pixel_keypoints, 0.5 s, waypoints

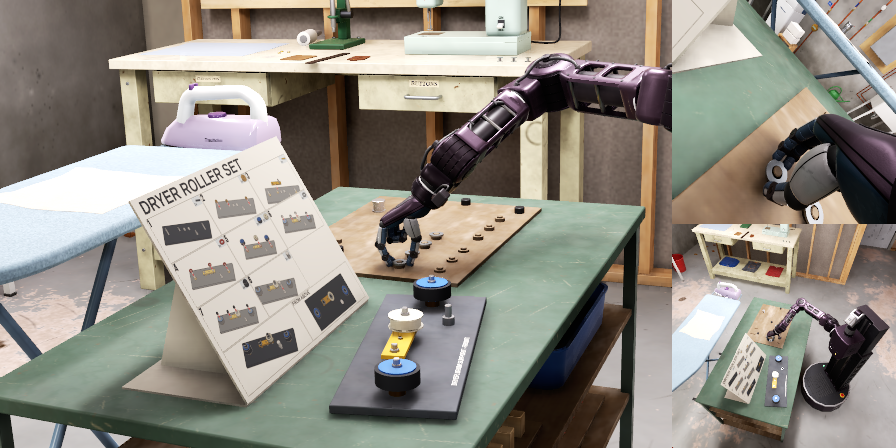R 110 61 1940, 5 96 27, -96 -4 29, 21, tips 13 21 105, 20 55 106, 5 54 106, -8 34 55, -18 33 50. Base. Camera 609, -5 -96 -27

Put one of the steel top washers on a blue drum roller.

R559421465568525468553525464t500506499i500497499m500496499r500500496l501500497 B500500500
